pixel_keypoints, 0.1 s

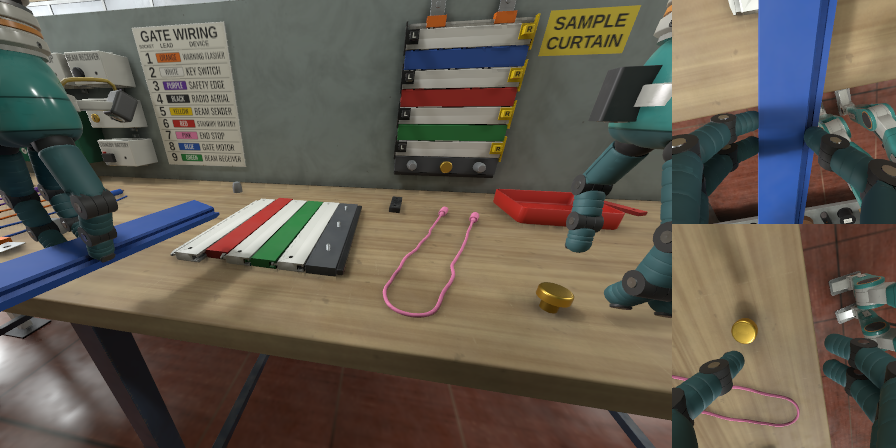R 219 29 192, 0 91 41, -32 39 -86, 63, tips 0 -41 146, 12 40 146, -12 39 147. L -237 16 227, 3 92 40, 91 13 -38, 33, tips 0 25 145, 12 -25 146, -12 -26 146. Base. Head 0 24. Camera 1055, 0 -91 -41

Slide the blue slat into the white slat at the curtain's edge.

R859296499740516508815604487t500500500i500500500m500500500 L207319680275504665255499626t500473488i500517495m500517496 B500500500 E499500
